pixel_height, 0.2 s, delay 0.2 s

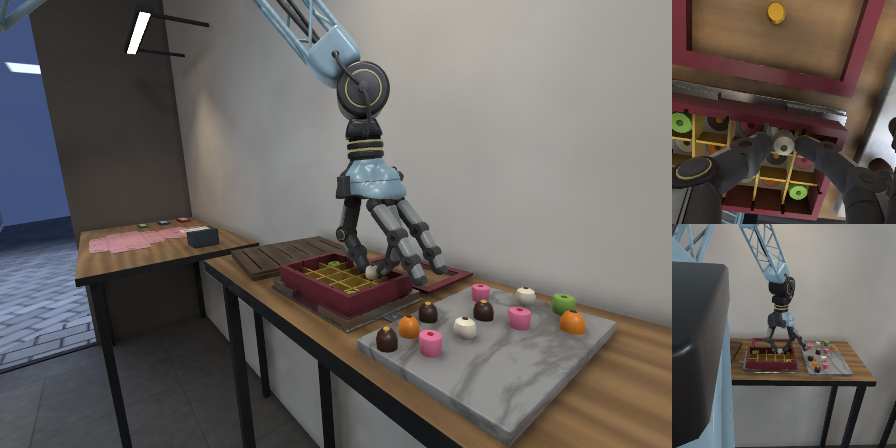R 53 173 551, 2 100 -3, 70 -3 -71, 21, tips 0 -23 176, 30 109 169, 0 21 179, -30 109 169. Camera 232, -1 18 98, 100 6 0

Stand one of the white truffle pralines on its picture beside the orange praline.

R372261059500500500507t500495500i500500500m500503500r500500500
